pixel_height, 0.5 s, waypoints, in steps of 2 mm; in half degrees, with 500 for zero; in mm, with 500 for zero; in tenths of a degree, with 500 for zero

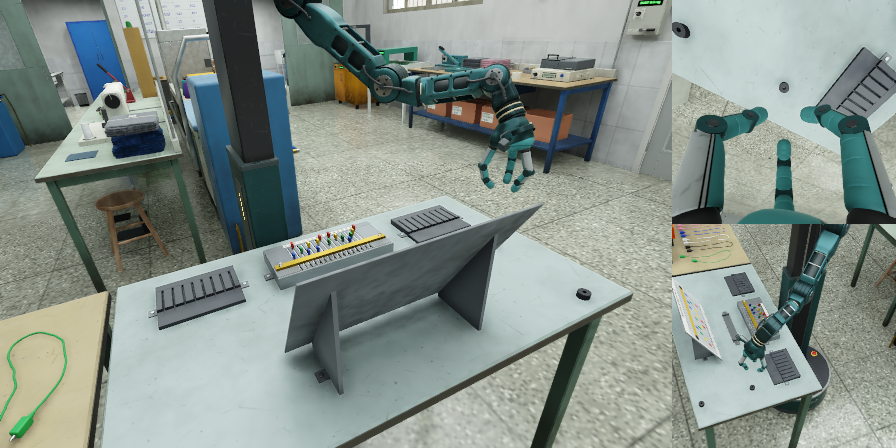R 399 368 847, 0 100 0, -44 0 90, 46, tips 0 -31 152, 27 16 152, -27 16 153. Base. Camera 1375, -3 48 88, 100 6 0

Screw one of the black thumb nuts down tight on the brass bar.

R495228436500499500501t500499500i500500500m500500500
